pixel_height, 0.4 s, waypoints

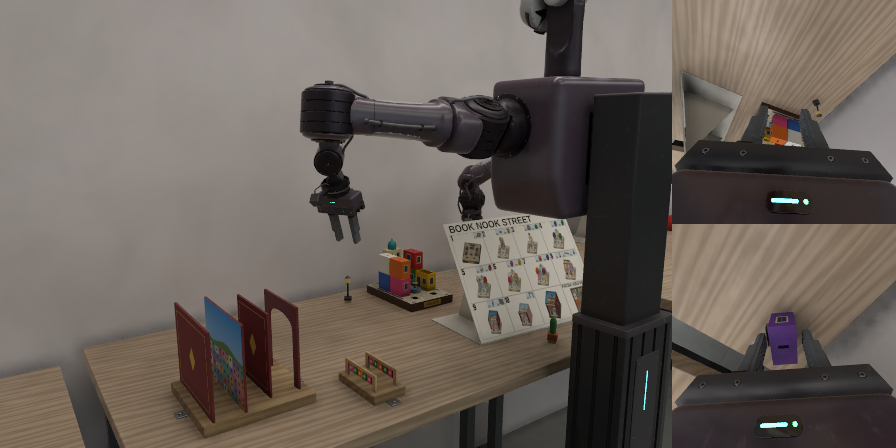R 448 483 1817, 0 100 0, -96 0 28, 47. L 24 291 1341, 20 95 25, -79 0 61, 42. Base. Camera 532, 0 19 98, 100 2 0

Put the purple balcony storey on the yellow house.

R470259049500500500453 L347236241 B500500500
